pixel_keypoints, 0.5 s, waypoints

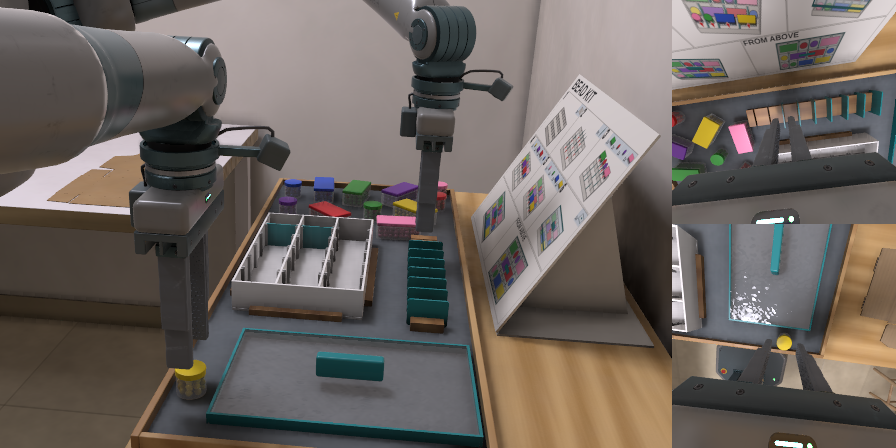R -146 115 733, -3 93 35, -10 35 -93, 45. L 127 -6 1057, -5 93 35, -9 35 -93, 16. Camera 1228, 4 -94 -35

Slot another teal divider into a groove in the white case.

R348504500 L595407511588533511588519511
